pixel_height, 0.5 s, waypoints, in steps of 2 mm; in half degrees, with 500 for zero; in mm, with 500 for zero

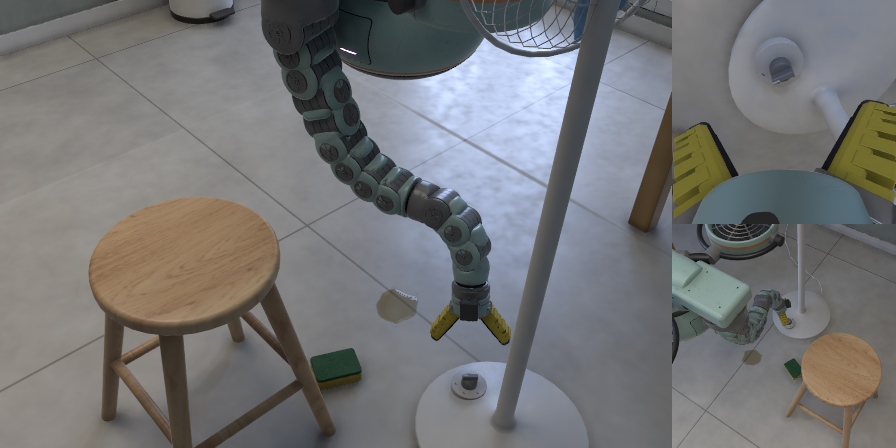R 248 1056 903, 5 95 -32, 97 -12 -20, 87. Camera 1204, 0 65 76, 100 1 0

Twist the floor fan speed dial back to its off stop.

R467351055500500500500
